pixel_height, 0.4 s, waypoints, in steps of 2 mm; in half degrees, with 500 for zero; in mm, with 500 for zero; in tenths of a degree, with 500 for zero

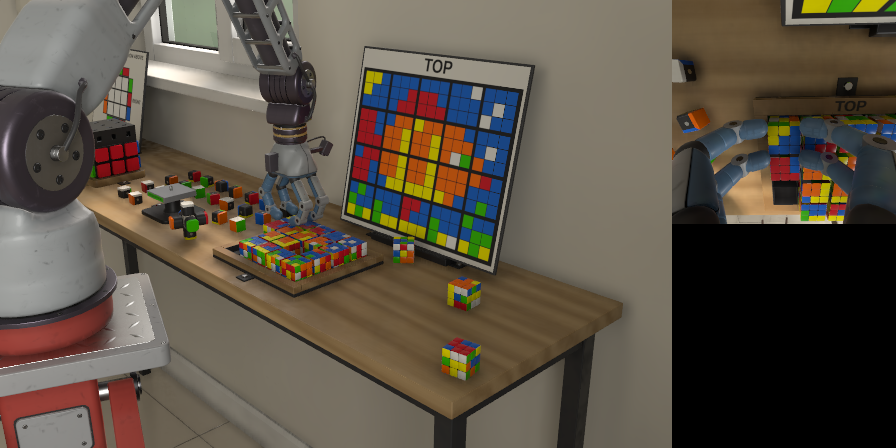R -86 468 1307, 0 100 0, 66 0 -75, 30, tips 19 -23 130, 18 23 130, -18 23 130, -18 -23 130. Base. Camera 1286, -1 34 94, 100 2 0

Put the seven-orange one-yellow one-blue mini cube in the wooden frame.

R293217412500500500505t500498500i500502500m500502500r500497500
